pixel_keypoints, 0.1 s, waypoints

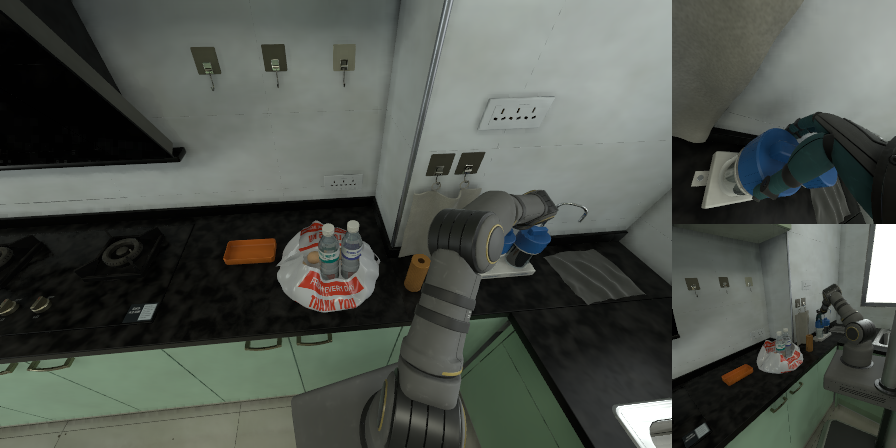R 485 31 776, 0 72 69, 52 -59 62, 75, tips 13 -3 105, 18 84 105, 3 85 106. Base. Head -16 44. Camera 728, 0 -72 -70

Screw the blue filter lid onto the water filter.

R680468499658530497662498503t500496499i500503500m500504500 B500500500 E496500
